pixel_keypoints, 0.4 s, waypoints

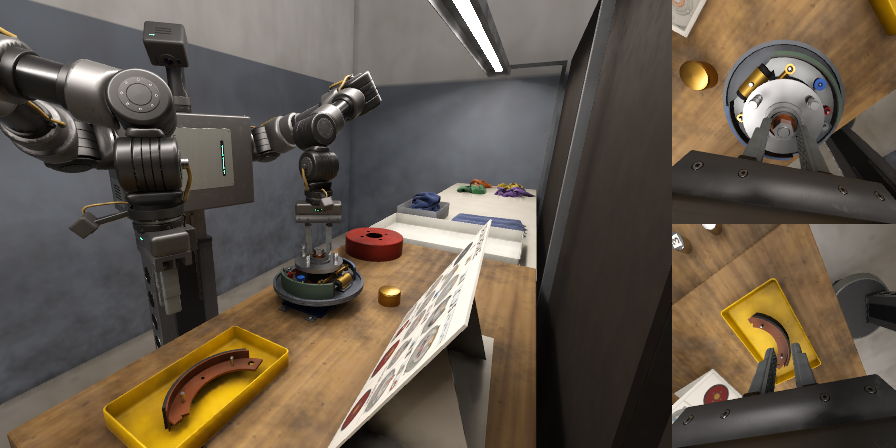R -256 119 489, -2 96 27, -67 -22 71, 22. L -44 62 810, -2 96 27, -100 -1 -4, 36. Base. Camera 425, 2 -96 -27

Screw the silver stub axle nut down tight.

R324502500338621500330605500 L482466501475540475489531526 B500500500
